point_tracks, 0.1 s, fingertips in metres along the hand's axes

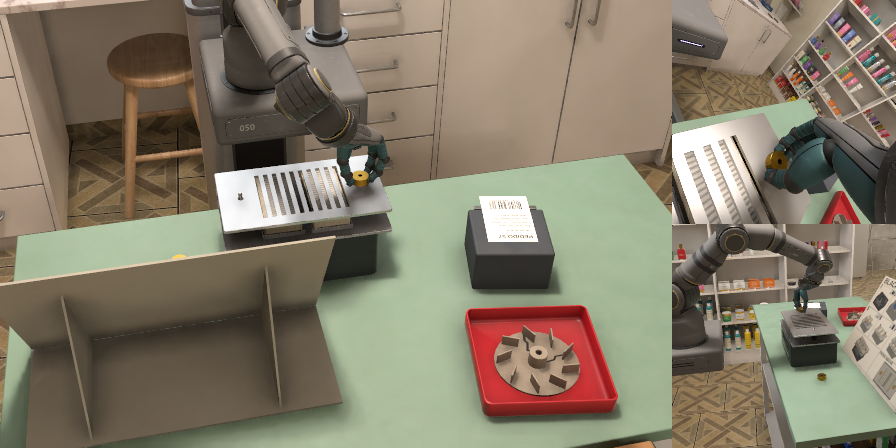R 38 -75 1393, 0 77 63, 84 -34 42, 21, tips 13 22 104, 20 55 105, 4 55 105. Base. Camera 1748, 0 -77 -64
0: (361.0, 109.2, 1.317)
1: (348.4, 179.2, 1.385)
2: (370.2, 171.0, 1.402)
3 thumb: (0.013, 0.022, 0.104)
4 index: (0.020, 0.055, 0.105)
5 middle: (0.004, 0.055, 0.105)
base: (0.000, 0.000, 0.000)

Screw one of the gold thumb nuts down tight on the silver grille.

0: (360.4, 109.0, 1.317)
1: (351.1, 174.3, 1.394)
2: (367.6, 175.3, 1.392)
3 thumb: (0.015, 0.049, 0.093)
4 index: (0.019, 0.043, 0.101)
5 middle: (0.004, 0.044, 0.100)
